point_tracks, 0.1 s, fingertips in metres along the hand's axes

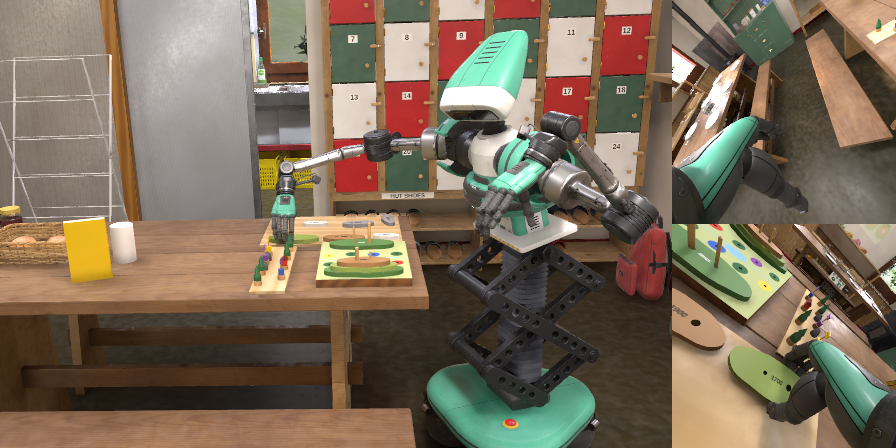R -148 42 2207, 3 96 29, -2 29 -96, 57, tips 15 11 125, 21 83 126, 4 83 125, -12 81 122, -28 82 110. L 346 1 1380, 4 96 29, 95 -12 27, 96, tips 15 12 123, 21 -106 124, 4 -106 125, -13 -107 122, -28 -104 102. Base. Camera 693, -3 -96 -29
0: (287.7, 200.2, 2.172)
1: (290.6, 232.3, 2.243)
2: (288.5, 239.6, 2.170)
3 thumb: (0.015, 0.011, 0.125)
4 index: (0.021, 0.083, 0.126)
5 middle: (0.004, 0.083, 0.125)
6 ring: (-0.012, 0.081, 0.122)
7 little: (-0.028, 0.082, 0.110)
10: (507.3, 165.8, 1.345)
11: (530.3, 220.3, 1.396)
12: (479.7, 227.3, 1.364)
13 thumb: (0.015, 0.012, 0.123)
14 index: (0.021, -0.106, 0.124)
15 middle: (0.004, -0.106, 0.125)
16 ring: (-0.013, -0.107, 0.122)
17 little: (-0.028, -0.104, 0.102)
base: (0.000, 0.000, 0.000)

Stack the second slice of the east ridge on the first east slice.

0: (287.6, 199.7, 2.171)
1: (290.3, 232.7, 2.234)
2: (288.7, 238.3, 2.178)
3 thumb: (0.018, 0.052, 0.113)
4 index: (0.021, 0.061, 0.122)
5 middle: (0.004, 0.071, 0.122)
6 ring: (-0.012, 0.075, 0.121)
7 little: (-0.027, 0.081, 0.110)
10: (507.3, 165.7, 1.345)
11: (530.3, 220.2, 1.396)
12: (479.7, 227.2, 1.364)
